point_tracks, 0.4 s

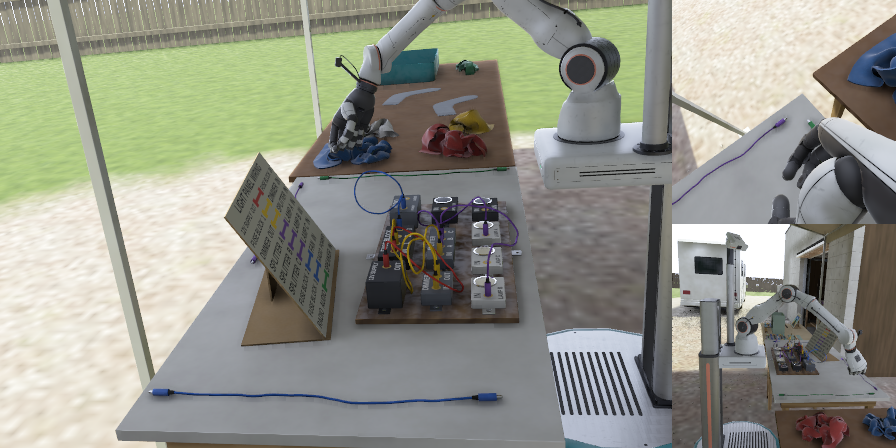R 11 -222 2110, -16 88 -45, -39 36 85, 11, tips 24 44 155, 25 90 157, 9 62 105, -14 57 94, -31 55 84. Base. Camera 687, -11 -93 -36
0: (344.8, 115.1, 2.164)
1: (340.6, 145.5, 2.097)
2: (336.5, 150.3, 2.123)
3: (0.024, 0.044, 0.155)
4: (0.025, 0.090, 0.157)
5: (0.009, 0.062, 0.105)
6: (-0.014, 0.057, 0.094)
7: (-0.031, 0.055, 0.084)
base: (0.000, 0.000, 0.000)

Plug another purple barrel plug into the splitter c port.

0: (332.6, 114.2, 2.174)
1: (333.2, 148.4, 2.123)
2: (327.1, 151.6, 2.147)
7: (-0.030, 0.055, 0.084)
